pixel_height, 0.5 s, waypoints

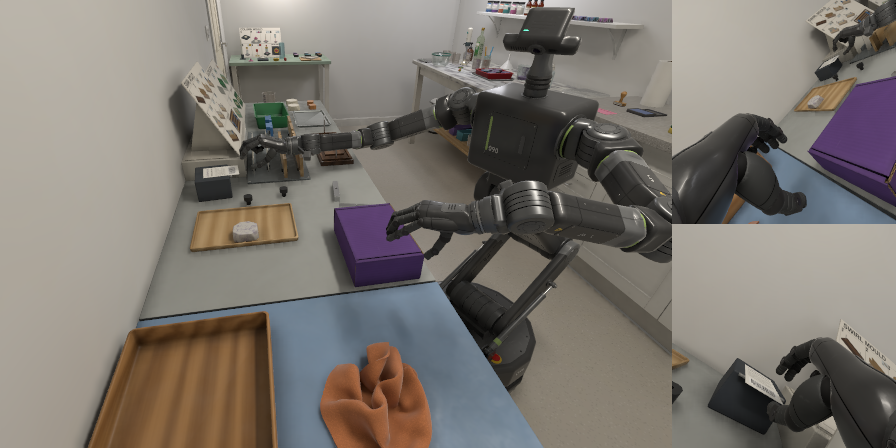R -290 486 1144, -77 60 -21, -58 -80 -16, 36, tips 15 22 125, 24 73 126, 7 72 126, -10 40 66, -22 39 60. L 160 425 595, -41 90 16, 83 44 -33, 69, tips 15 -4 124, 21 -89 125, 4 -89 125, -13 -89 122, -27 -91 109. Base. Camera 590, 1 54 84, 100 -1 0

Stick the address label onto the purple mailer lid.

R240166083500502498488t500507499i500494499m500494499r500500500l500500499 L411241165500500500499t500500500m500501500r500501500l500500500 B500500500
